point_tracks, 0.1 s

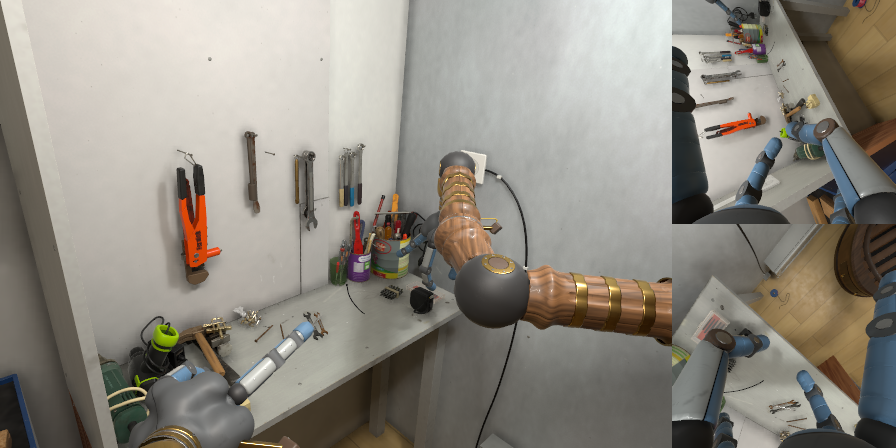R 268 137 1111, -2 93 38, -76 23 -60, 63, tips 0 -41 179, 146 0 158, 0 41 179, -143 0 160. L -155 236 604, 0 8 100, 63 78 -6, 15, tips 0 17 179, 146 0 157, 0 -17 179, -141 0 162. Camera 694, 2 -93 -37
0: (447.3, 233.8, 1.065)
1: (451.7, 272.8, 1.136)
2: (431.2, 282.7, 1.085)
3: (0.000, -0.041, 0.179)
4: (0.146, 0.000, 0.158)
5: (0.000, 0.041, 0.179)
6: (-0.143, 0.000, 0.160)
10: (192.7, 430.3, 0.484)
11: (229.0, 406.2, 0.602)
12: (213.2, 385.6, 0.605)
13: (0.000, 0.017, 0.179)
14: (0.146, 0.000, 0.157)
15: (0.000, -0.017, 0.179)
16: (-0.141, 0.000, 0.162)

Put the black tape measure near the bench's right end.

done
